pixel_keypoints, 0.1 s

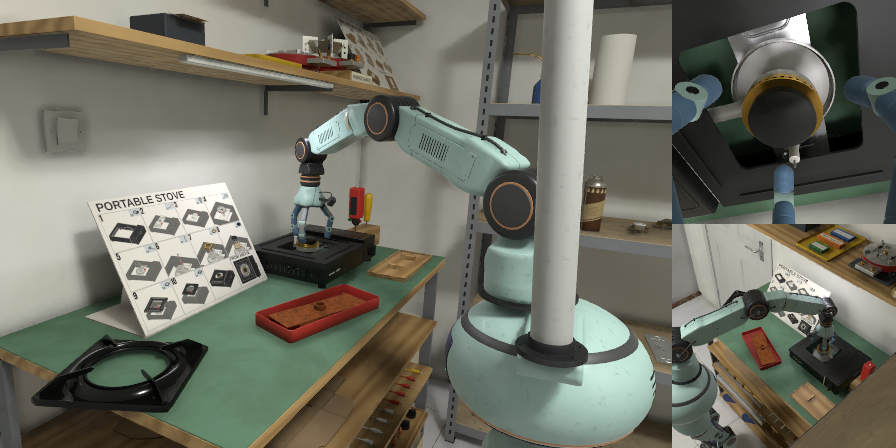R -82 32 1368, -4 97 22, -96 2 -29, 97, tips 0 -57 147, 48 28 147, -49 28 147. Base. Camera 443, 4 -98 -22

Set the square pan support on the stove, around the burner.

R467446471483505470448507473t500501500i499499500m502499500
